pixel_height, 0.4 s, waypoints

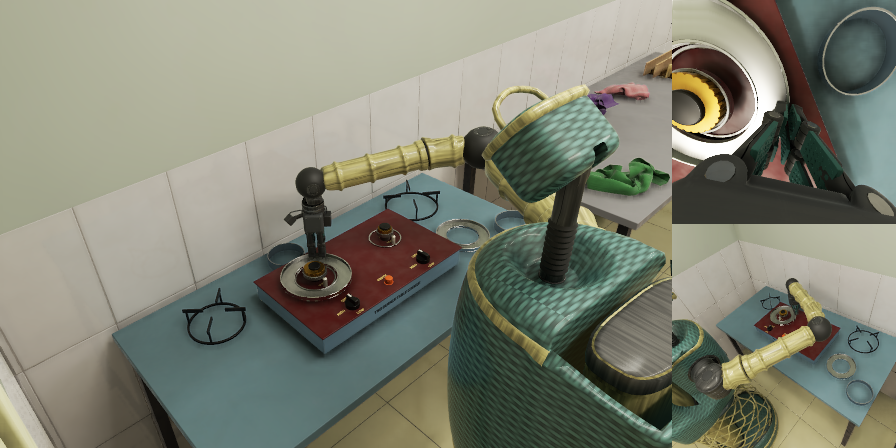R -111 974 1320, 0 100 -1, 3 1 100, 5. Base. Camera 1080, -3 56 83, 100 6 0

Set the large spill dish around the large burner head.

R316251101500500500495 B500500500
